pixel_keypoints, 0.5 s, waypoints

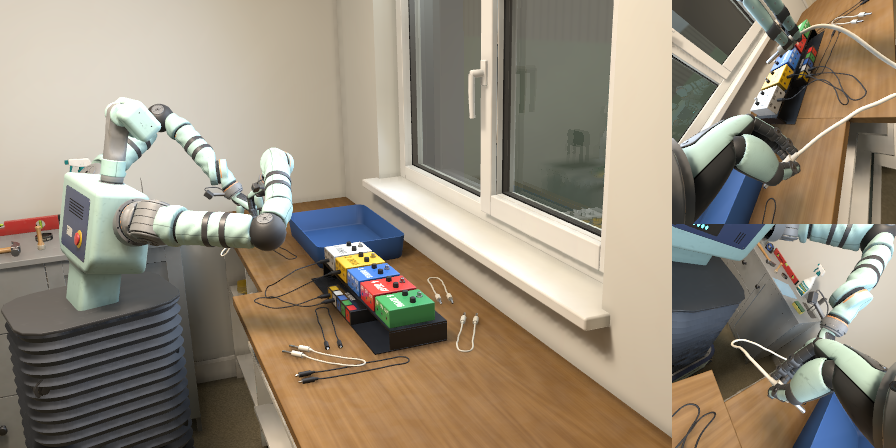R -224 -12 2099, 5 96 29, -65 -19 74, 6, tips 12 28 106, 20 45 106, 6 49 106. L -266 16 2260, 5 96 29, -94 -4 33, 7, tips 13 -28 104, 21 -45 105, 6 -49 105. Base. Camera 804, -5 -96 -29

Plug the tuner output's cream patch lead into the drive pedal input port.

R417431504422492505419490502t503524491i498488496m499488494 L409450503411506502416507504t502482493i498508497m499509496 B504475450
